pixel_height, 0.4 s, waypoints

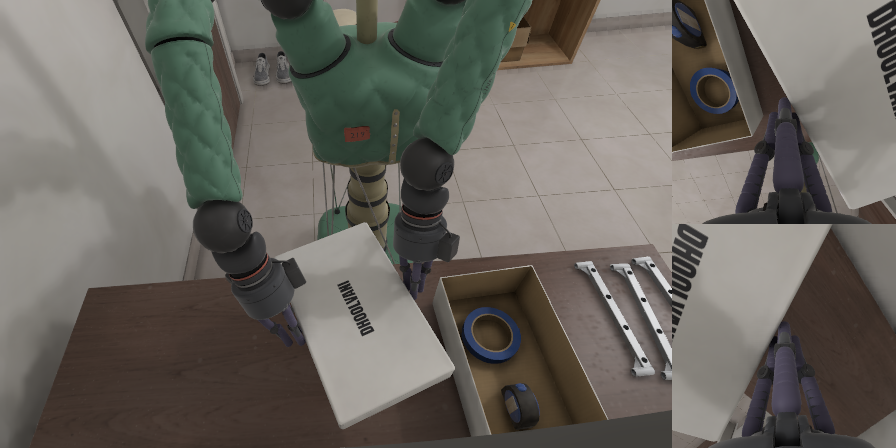R -110 634 246, 29 91 -30, -13 -27 -95, 14. L 101 636 331, -3 94 -33, -93 -15 -35, 14. Camera 818, -5 80 60, 100 6 0

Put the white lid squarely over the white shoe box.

R359335189502512500501 L483300186500513502501
